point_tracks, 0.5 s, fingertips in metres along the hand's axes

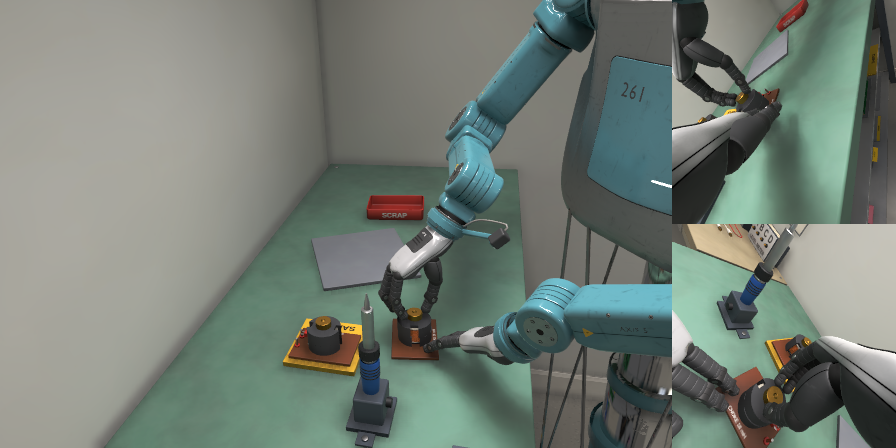R 127 138 884, 6 89 45, -97 17 -19, 25, tips 16 26 124, 21 66 125, 4 65 125. L 221 247 807, 7 90 42, 59 31 -75, 29, tips 56 -104 74, 27 -143 97, 4 -153 102. Base. Camera 587, -7 -90 -44
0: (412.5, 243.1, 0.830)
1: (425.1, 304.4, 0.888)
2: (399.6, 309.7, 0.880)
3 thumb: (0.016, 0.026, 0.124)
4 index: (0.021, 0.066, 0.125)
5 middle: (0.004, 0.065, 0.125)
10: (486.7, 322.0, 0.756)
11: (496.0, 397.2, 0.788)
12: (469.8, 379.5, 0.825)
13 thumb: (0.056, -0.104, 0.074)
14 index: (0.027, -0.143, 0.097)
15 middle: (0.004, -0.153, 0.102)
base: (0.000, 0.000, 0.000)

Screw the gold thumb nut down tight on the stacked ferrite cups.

0: (413.1, 242.9, 0.831)
1: (415.4, 299.5, 0.903)
2: (412.0, 315.3, 0.864)
3 thumb: (0.015, 0.026, 0.124)
4 index: (0.021, 0.067, 0.125)
5 middle: (0.004, 0.066, 0.125)
10: (485.1, 327.8, 0.761)
11: (495.7, 401.5, 0.793)
12: (477.0, 390.1, 0.820)
13 thumb: (0.056, -0.104, 0.075)
15 middle: (0.005, -0.133, 0.119)
